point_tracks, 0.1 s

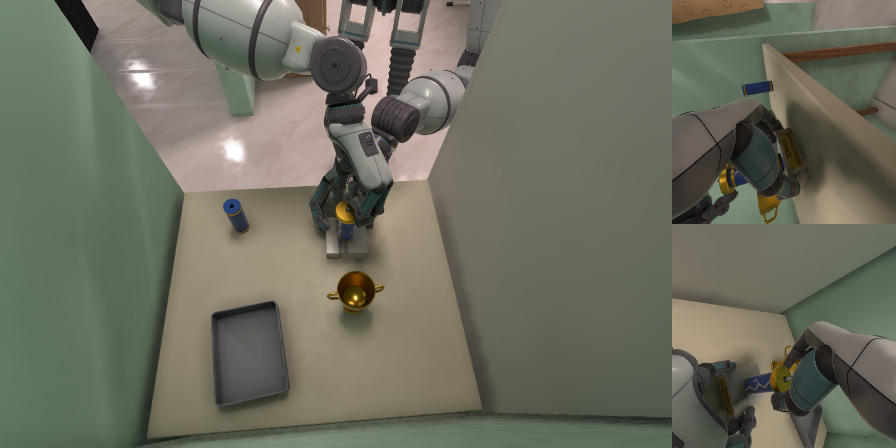R 27 -30 674, -30 67 68, 63 68 -38, 28, tips 21 24 153, 22 90 154, 9 54 90. L 23 -5 787, 4 100 1, 100 -4 3, 81, tips 20 -8 153, 29 -112 155, 5 -106 154. Base. Camera 723, 2 -47 -88
0: (372.4, 158.3, 0.592)
1: (341.3, 199.4, 0.683)
2: (357.2, 215.6, 0.664)
3: (0.021, 0.024, 0.153)
4: (0.022, 0.090, 0.154)
5: (0.009, 0.054, 0.090)
10: (343.3, 167.8, 0.786)
11: (367.4, 219.9, 0.789)
12: (323.0, 221.6, 0.786)
13: (0.020, -0.008, 0.153)
14: (0.029, -0.112, 0.155)
15: (0.005, -0.106, 0.154)
base: (0.000, 0.000, 0.000)

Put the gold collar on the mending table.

0: (374.3, 147.5, 0.566)
1: (344.2, 194.3, 0.654)
2: (355.6, 205.7, 0.641)
3: (0.022, 0.033, 0.152)
4: (0.023, 0.080, 0.153)
5: (0.009, 0.054, 0.086)
10: (343.3, 168.8, 0.789)
11: (364.0, 221.0, 0.792)
12: (326.2, 222.3, 0.789)
13: (0.029, -0.040, 0.150)
14: (0.029, -0.090, 0.154)
15: (0.005, -0.096, 0.152)
